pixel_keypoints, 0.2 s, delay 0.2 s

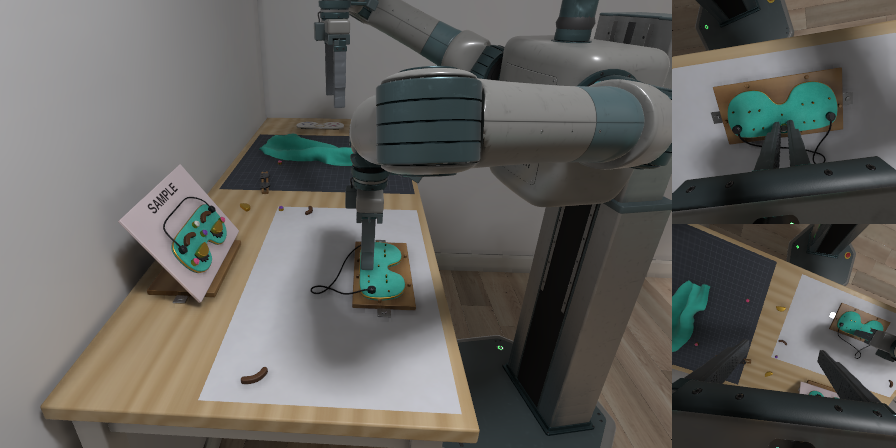R -2 -302 1047, 0 89 46, 15 46 -88, 128. L 63 74 898, 0 89 46, -6 46 -88, 13. Base. Camera 516, 0 -88 -47

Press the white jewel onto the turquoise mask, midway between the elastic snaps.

R498226500 L532481505530564511530556499
